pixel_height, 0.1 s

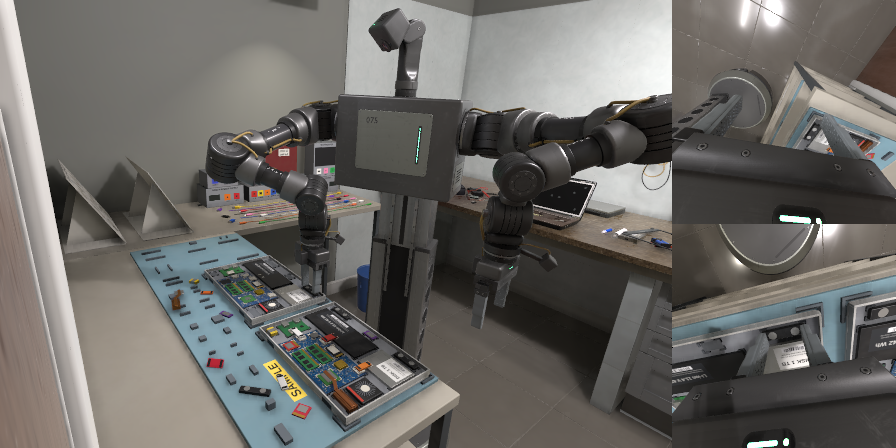R -49 524 1003, -1 100 -1, 61 0 -80, 46. L 339 412 707, 0 100 0, -68 0 -74, 110. Base. Camera 570, 2 32 95, 100 -5 0

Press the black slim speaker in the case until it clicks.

R306278063500510500490 L488309159 B500500500
